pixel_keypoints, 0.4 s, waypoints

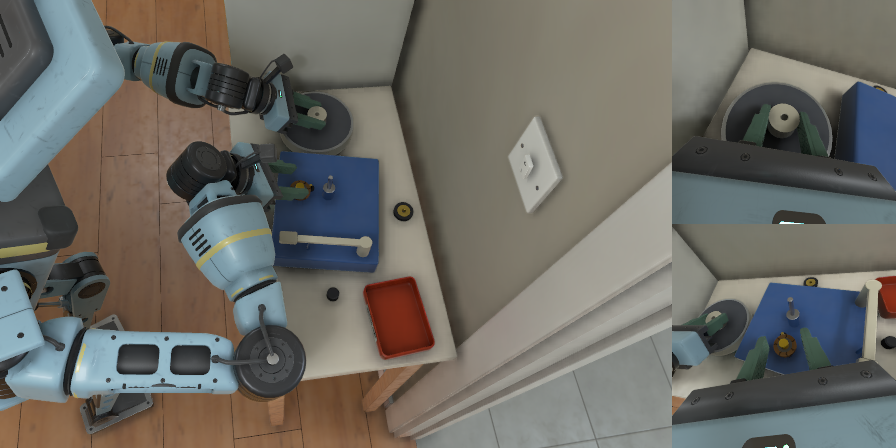R -75 -77 1008, 66 1 75, 41 83 -38, 45. L -41 -226 1157, 77 13 63, 19 89 -42, 38. Base. Camera 984, 9 -44 -89

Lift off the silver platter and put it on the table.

R411422504455409504469452504 L431315502481352503477323500 B500500500
